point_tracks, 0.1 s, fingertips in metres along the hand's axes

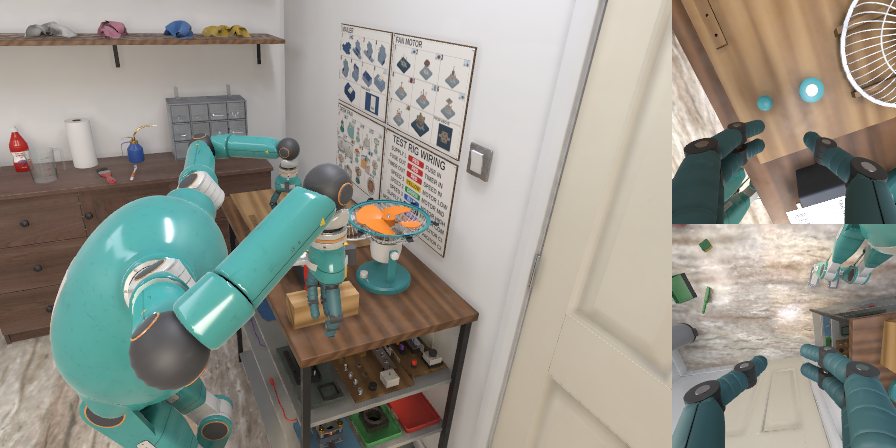R -17 158 783, -2 90 44, -29 -43 86, 36, tips 0 -27 145, 12 26 147, -12 26 146. L -164 -37 1607, -6 85 52, 100 7 0, 42, tips 0 30 145, 12 -29 146, -12 -29 146. Base. Camera 821, 3 -90 -44
0: (325.8, 255.5, 0.730)
1: (329.4, 328.1, 0.760)
2: (320.5, 308.0, 0.807)
3 thumb: (0.000, -0.027, 0.145)
4 index: (0.012, 0.026, 0.147)
5 middle: (-0.012, 0.026, 0.146)
10: (287.3, 180.6, 1.544)
11: (296.1, 212.7, 1.607)
12: (278.1, 211.5, 1.607)
13 thumb: (0.000, 0.030, 0.145)
14 index: (0.012, -0.029, 0.146)
15 middle: (-0.012, -0.029, 0.146)
base: (0.000, 0.000, 0.000)

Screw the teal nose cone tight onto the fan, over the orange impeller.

0: (326.0, 255.7, 0.730)
1: (329.5, 328.4, 0.759)
2: (320.6, 308.2, 0.807)
4 index: (0.012, 0.025, 0.146)
10: (279.0, 187.2, 1.579)
11: (288.9, 219.4, 1.635)
12: (270.0, 218.3, 1.635)
13 thumb: (0.000, 0.032, 0.146)
14 index: (0.012, -0.031, 0.147)
15 middle: (-0.012, -0.031, 0.147)
